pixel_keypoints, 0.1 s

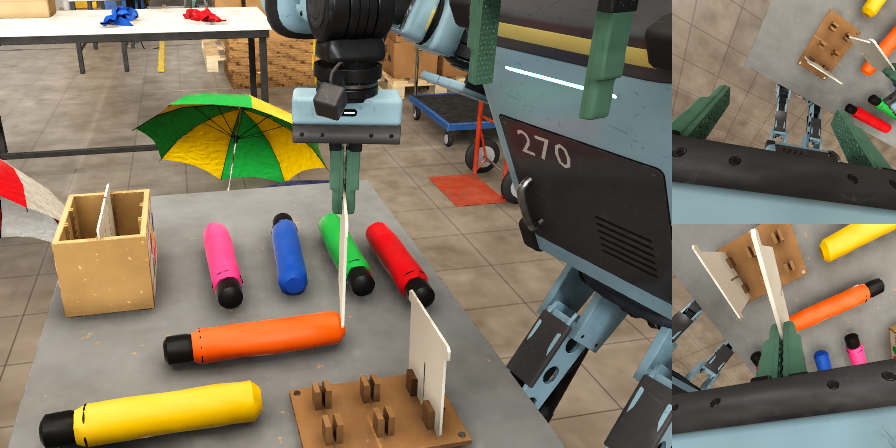R 8 -25 739, -3 91 41, -100 -1 -3, 2. L 153 -109 518, -1 91 42, -50 -37 78, 110. Base. Camera 548, 1 -91 -42

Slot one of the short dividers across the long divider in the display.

R474273530480431528466428531 L718093500 B500500500
